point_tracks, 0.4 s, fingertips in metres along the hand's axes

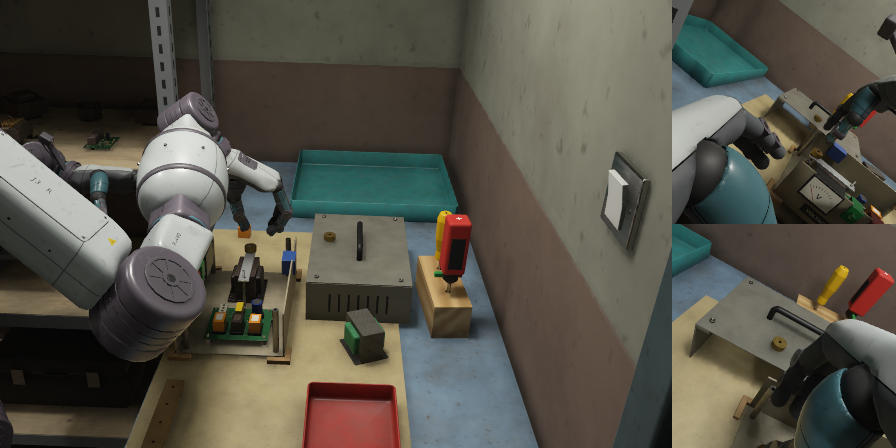R -155 -2 1327, -3 84 54, 100 5 -3, 34, tips 21 31 153, 34 85 155, 9 85 154. L -413 -21 1370, 54 70 -47, -80 25 -55, 105, tips 21 5 153, 30 -121 155, 6 -121 154. Base. Camera 1549, 3 -89 -45
0: (255.2, 168.7, 1.263)
1: (244.1, 221.5, 1.328)
2: (270.9, 222.8, 1.326)
3 thumb: (0.021, 0.031, 0.153)
4 index: (0.034, 0.085, 0.155)
5 middle: (0.009, 0.085, 0.154)
10: (111.8, 174.3, 1.426)
11: (104.2, 220.4, 1.335)
12: (162.9, 205.6, 1.404)
13 thumb: (0.021, 0.005, 0.153)
14 index: (0.030, -0.121, 0.155)
15 middle: (0.006, -0.121, 0.154)
base: (0.000, 0.000, 0.000)

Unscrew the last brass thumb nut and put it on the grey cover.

0: (246.8, 179.9, 1.271)
1: (236.4, 231.4, 1.338)
2: (262.4, 233.8, 1.333)
10: (111.9, 174.3, 1.426)
11: (104.3, 220.4, 1.335)
12: (163.0, 205.6, 1.404)
